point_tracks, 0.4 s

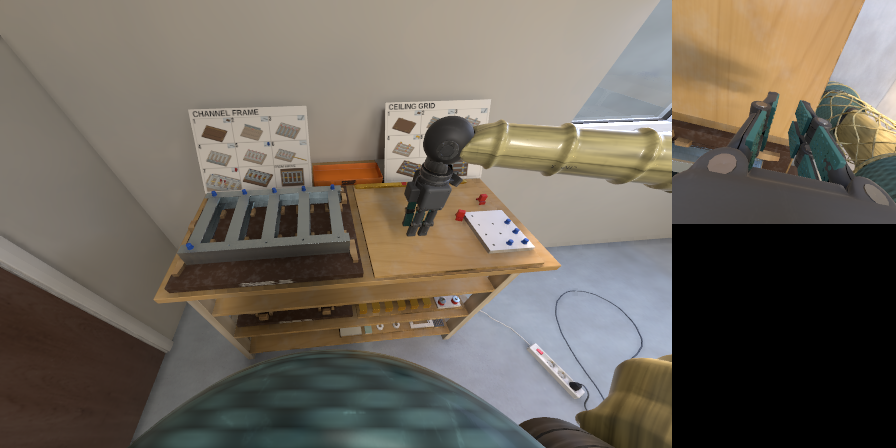R 209 3 590, -1 70 72, 9 72 -69, 25. Base. Head 0 46. Camera 553, 0 -70 -72
0: (428.5, 187.2, 0.504)
1: (411.6, 218.0, 0.606)
2: (417.3, 230.4, 0.575)
base: (0.000, 0.000, 0.000)
head: (0.000, 0.800)

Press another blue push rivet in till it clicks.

0: (480.6, 185.2, 0.510)
1: (455.5, 216.1, 0.612)
2: (463.6, 228.4, 0.580)
